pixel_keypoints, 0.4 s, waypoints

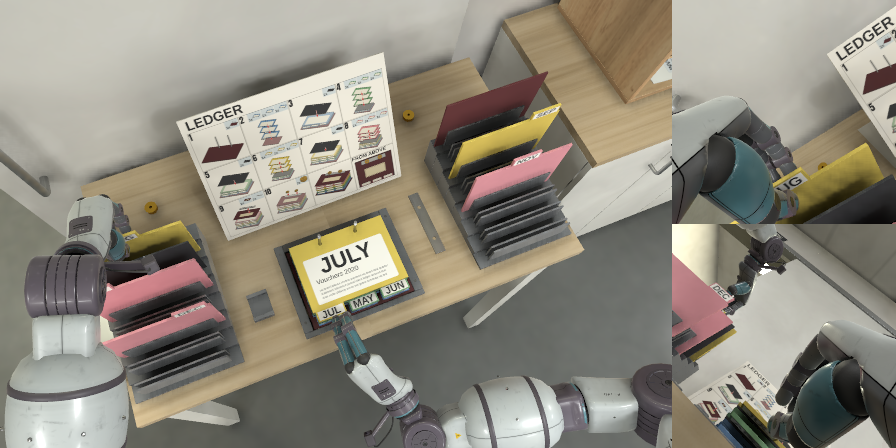R 15 198 1052, -40 -74 54, -36 -42 -83, 9, tips 23 42 153, 26 74 154, 7 69 153. L -375 26 930, -5 26 96, 35 91 -23, 13, tips 21 -42 153, 33 -75 155, 9 -75 155. Base. Camera 1114, -1 -38 -93

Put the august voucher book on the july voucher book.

R534737498511659500505652495t499498500i506500501m502504501 L257493500287532501283510500t500500500i500500500m499501500 B500500500
